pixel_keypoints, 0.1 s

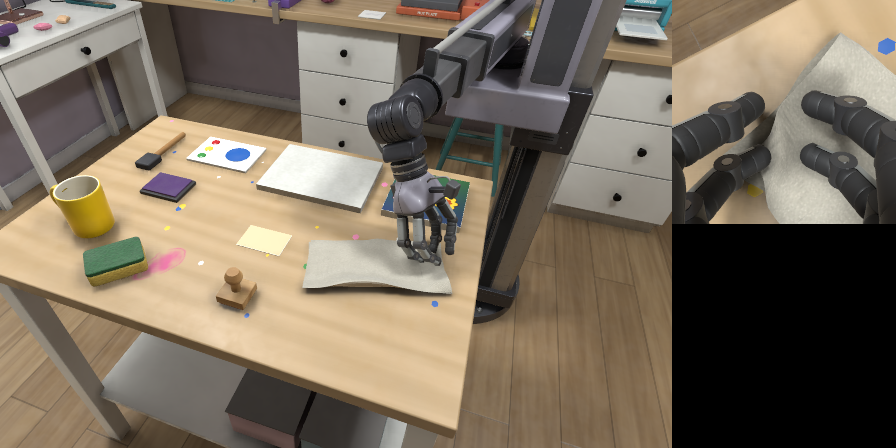R 178 51 790, 33 90 30, -73 44 -53, 21, tips 18 -19 147, 18 19 147, -18 18 146, -18 -17 145. Camera 1340, 1 -75 -66

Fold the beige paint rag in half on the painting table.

R580449501606530503590549498t500494500i500506500m500526503r500469503
